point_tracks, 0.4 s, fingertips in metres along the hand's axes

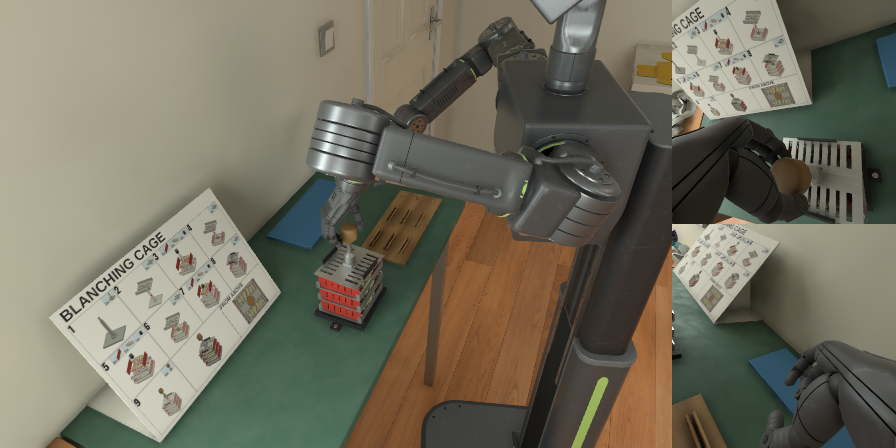R 82 -98 1348, -7 96 28, -100 -5 -7, 18, tips 14 18 90, 14 61 92, 5 37 62, -9 34 55, -18 33 50. L 25 16 1064, 38 70 60, 90 -43 -7, 35, tips 12 -16 105, 18 -64 105, 3 -63 105, -10 -64 102, -23 -66 92. Base. Camera 855, -5 -80 -59
0: (370.4, 139.9, 1.314)
1: (373.5, 186.1, 1.349)
2: (359.1, 185.3, 1.346)
3 thumb: (0.014, 0.018, 0.090)
4 index: (0.014, 0.061, 0.092)
5 middle: (0.005, 0.037, 0.062)
6 ring: (-0.009, 0.034, 0.055)
7 little: (-0.018, 0.033, 0.050)
10: (324.2, 187.6, 0.992)
11: (359.1, 224.9, 1.062)
12: (335.0, 236.4, 1.066)
13 thumb: (0.012, -0.016, 0.105)
14 index: (0.018, -0.064, 0.105)
15 middle: (0.003, -0.063, 0.105)
16 ring: (-0.010, -0.064, 0.102)
17 little: (-0.023, -0.066, 0.092)
base: (0.000, 0.000, 0.000)

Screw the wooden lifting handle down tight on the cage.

0: (370.4, 139.9, 1.314)
1: (373.5, 186.1, 1.349)
2: (359.3, 185.3, 1.346)
3 thumb: (0.015, 0.018, 0.090)
10: (323.9, 186.2, 0.995)
11: (355.4, 227.2, 1.061)
12: (338.9, 233.8, 1.067)
13 thumb: (0.014, -0.035, 0.099)
14 index: (0.017, -0.053, 0.103)
15 middle: (0.003, -0.057, 0.104)
16 ring: (-0.010, -0.058, 0.102)
17 little: (-0.023, -0.060, 0.092)
